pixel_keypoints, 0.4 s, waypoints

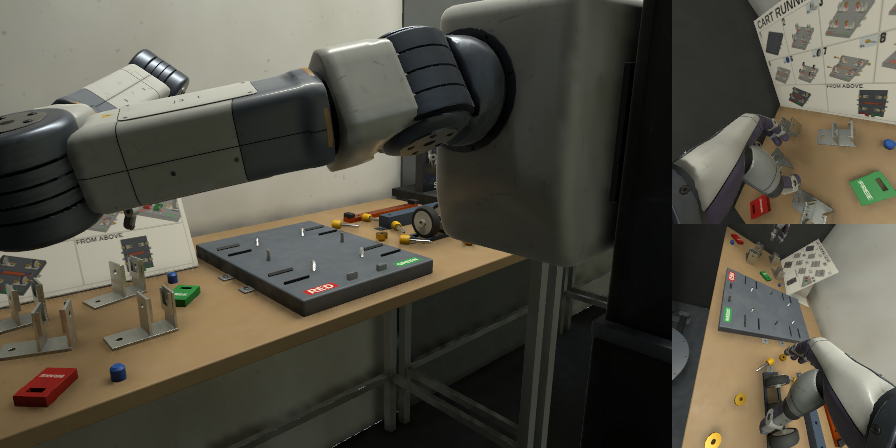R 273 -135 1108, 2 97 26, -99 5 -10, 96, tips 15 -12 123, 21 106 124, 4 106 125, -13 107 122, -28 104 102. L -344 -5 776, 3 97 26, 100 -1 -8, 54, tips 15 -13 124, 23 -82 126, 7 -82 125, -10 -40 66, -21 -39 60. Base. Camera 1164, -2 -97 -25

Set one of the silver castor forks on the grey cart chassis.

R628331496650414500599418493 L194464404241587425178597388t500502500i500500499m500499500r500500500l500500500 B500500500
